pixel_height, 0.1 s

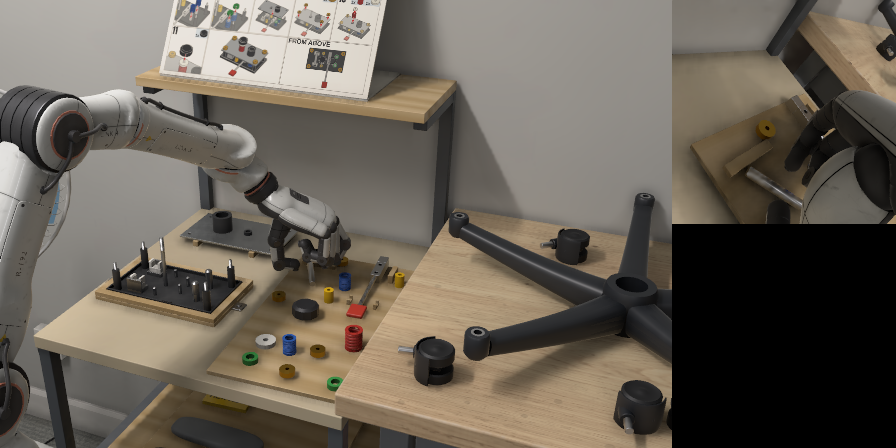R -45 762 1361, 3 100 0, 100 -3 9, 20, tips 24 38 154, 24 96 156, 9 62 105, -14 57 93, -30 56 84. Base. Camera 785, 0 44 90, 100 -1 0

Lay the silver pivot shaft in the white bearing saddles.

R310275011500500500501t500499500i500500501m500500501r500500502l501500501 B500500500
